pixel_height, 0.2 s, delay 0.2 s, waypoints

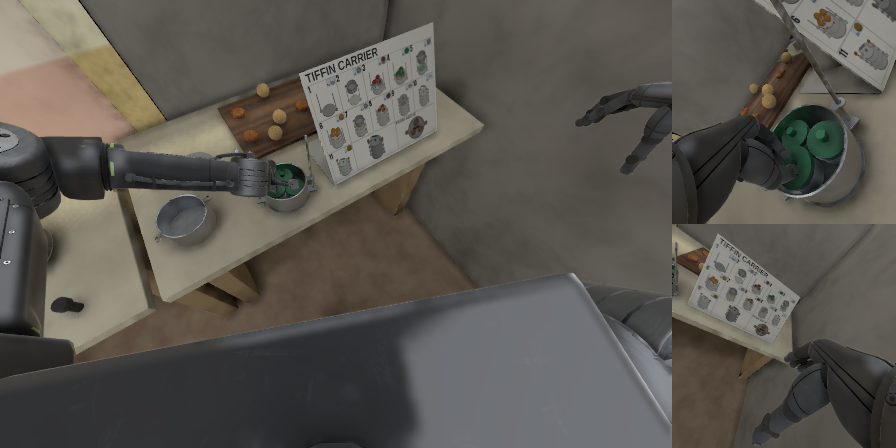R 411 279 282, 0 100 0, -17 0 98, 81, tips 13 -11 103, 18 89 104, 3 90 105, -11 90 102, -24 88 86. L -166 546 394, -2 100 4, 12 4 -99, 2, tips 14 -29 104, 13 -50 105, 5 -38 53, -9 -36 47, -18 -35 43. Base. Camera 615, 0 89 46, 100 0 0

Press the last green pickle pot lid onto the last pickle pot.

R605142337500500500500 L274187061499501500498t501490497i501510497m500500500r501501501l501501501 B500500500
